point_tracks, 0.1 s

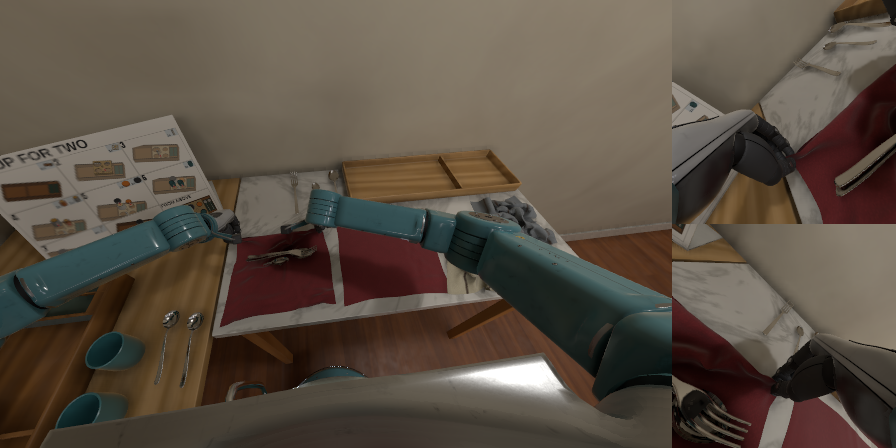R -50 10 661, 1 61 79, -13 -78 61, 0, tips 15 40 125, 22 51 126, 5 48 125. L -285 42 635, 0 60 80, 13 79 -60, 0, tips 16 -42 121, 21 -56 123, 4 -57 124. Base. Camera 1402, 0 -61 -79
0: (314.8, 197.8, 0.566)
1: (318.3, 229.0, 0.655)
2: (317.7, 223.7, 0.667)
3: (0.015, 0.040, 0.125)
4: (0.022, 0.051, 0.126)
5: (0.005, 0.048, 0.125)
10: (216.3, 210.3, 0.539)
11: (233.8, 240.7, 0.629)
12: (234.8, 234.9, 0.641)
13: (0.016, -0.042, 0.121)
14: (0.021, -0.056, 0.123)
15: (0.004, -0.057, 0.124)
base: (0.000, 0.000, 0.000)

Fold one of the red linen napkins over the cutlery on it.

0: (314.8, 198.1, 0.567)
1: (318.3, 229.3, 0.655)
2: (317.7, 223.9, 0.668)
3: (0.018, 0.070, 0.112)
4: (0.019, 0.030, 0.116)
5: (0.005, 0.040, 0.120)
10: (216.3, 210.4, 0.539)
11: (233.8, 240.8, 0.629)
12: (234.8, 234.8, 0.641)
13: (0.016, -0.044, 0.121)
14: (0.021, -0.053, 0.123)
